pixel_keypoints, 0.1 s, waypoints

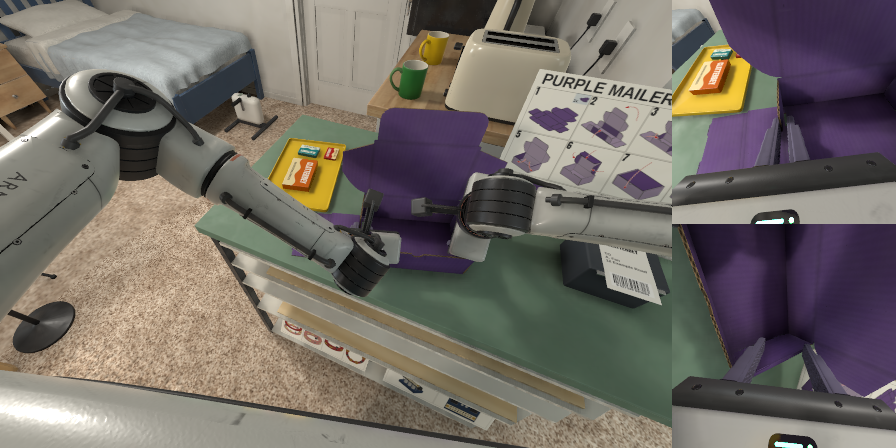R 255 3 557, 26 9 96, 28 -96 1, 68. L 57 10 605, 10 -18 98, 99 8 -9, 12. Base. Head 8 52. Camera 500, 0 -62 -78

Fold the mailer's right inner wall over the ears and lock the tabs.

R634492531618536515628481526 L522528531529514528512512526 B500500500 E501500
